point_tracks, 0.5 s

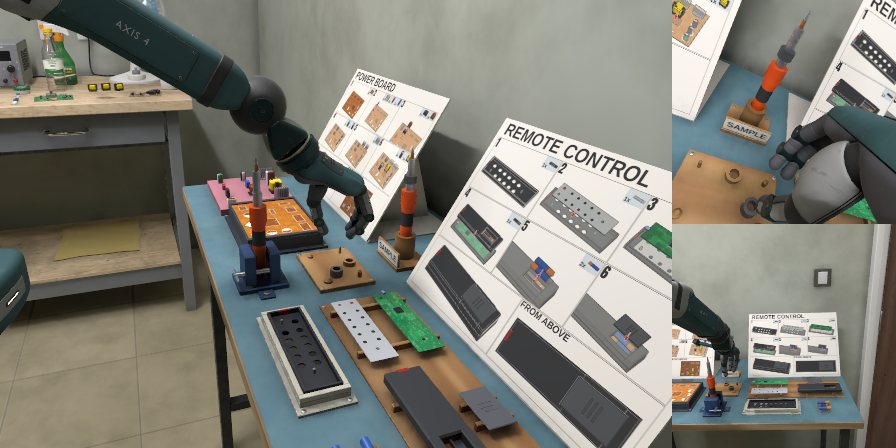R 2 6 832, -4 82 57, 100 1 5, 26, tips 15 26 124, 24 67 125, 7 67 125. Base. Camera 431, 2 -92 -40
0: (339.3, 159.0, 0.764)
1: (321.5, 226.8, 0.830)
2: (350.7, 227.1, 0.833)
3: (0.015, 0.026, 0.124)
4: (0.024, 0.067, 0.125)
5: (0.007, 0.067, 0.125)
base: (0.000, 0.000, 0.000)

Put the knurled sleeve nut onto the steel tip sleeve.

0: (338.3, 181.2, 0.776)
1: (321.2, 246.2, 0.843)
2: (349.7, 246.3, 0.845)
3: (0.016, 0.026, 0.124)
